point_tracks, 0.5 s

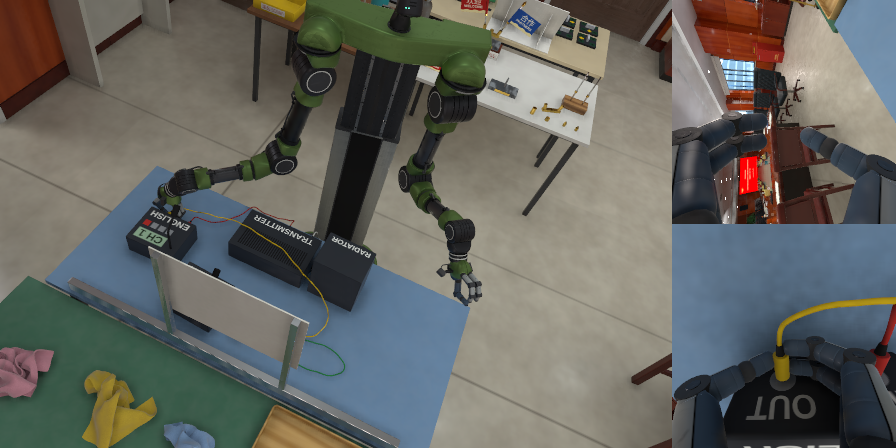R -639 -29 1944, -22 66 72, 91 40 -9, 8, tips 0 -16 128, 12 7 130, -12 10 131. L 427 254 1606, 21 92 -33, -22 38 90, 32, tips 0 25 130, 12 -24 131, -12 -24 130. Base. Camera 1631, 16 -60 -78
0: (168.4, 193.5, 1.858)
1: (165.6, 214.0, 1.945)
2: (172.0, 216.9, 1.943)
3: (0.000, -0.016, 0.128)
4: (0.012, 0.007, 0.130)
5: (-0.012, 0.010, 0.131)
10: (458.4, 267.1, 1.646)
11: (465.6, 304.8, 1.630)
12: (473.1, 301.0, 1.583)
13: (0.000, 0.025, 0.130)
14: (0.012, -0.024, 0.131)
15: (-0.012, -0.024, 0.130)
base: (0.000, 0.000, 0.000)

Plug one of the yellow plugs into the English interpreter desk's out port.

0: (169.3, 192.9, 1.859)
1: (167.3, 213.8, 1.946)
2: (171.8, 215.9, 1.944)
3: (0.000, -0.010, 0.125)
4: (0.012, 0.002, 0.127)
5: (-0.012, 0.004, 0.128)
10: (458.3, 267.4, 1.646)
11: (465.5, 305.1, 1.630)
12: (473.0, 301.3, 1.583)
15: (-0.012, -0.024, 0.131)
base: (0.000, 0.000, 0.001)
